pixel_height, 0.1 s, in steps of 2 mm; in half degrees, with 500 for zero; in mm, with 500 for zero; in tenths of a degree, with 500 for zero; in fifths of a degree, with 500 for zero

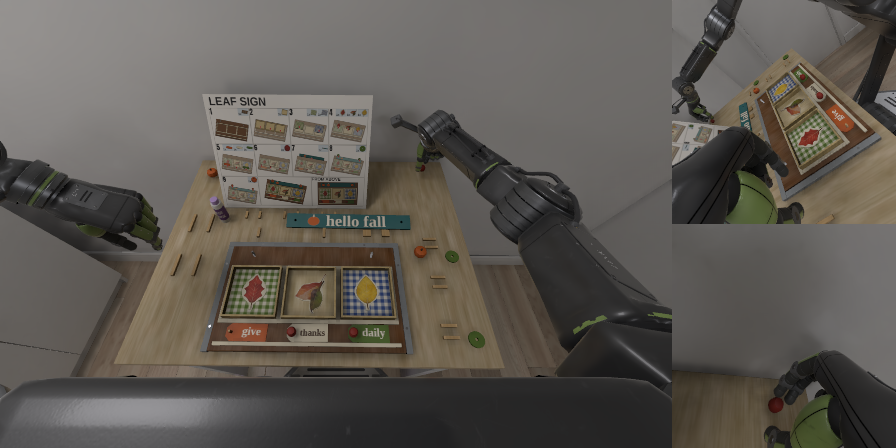R 271 561 610, -1 100 0, 51 0 86, 31, tips 15 24 124, 24 70 125, 6 70 125, -10 41 66, -21 39 60. L -353 408 228, 0 100 0, -100 0 1, 18, tips 15 -23 124, 15 -70 125, 6 -43 74, -10 -40 66, -21 -39 60. Base. Head 0 56. Camera 1405, 0 83 56, 100 0 0

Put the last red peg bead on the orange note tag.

R420162422500500500499t500501500r500500500l500500499 L142244499500500500499t500500500i500501500m500500499r500500499l500500499 B500499499 E501500
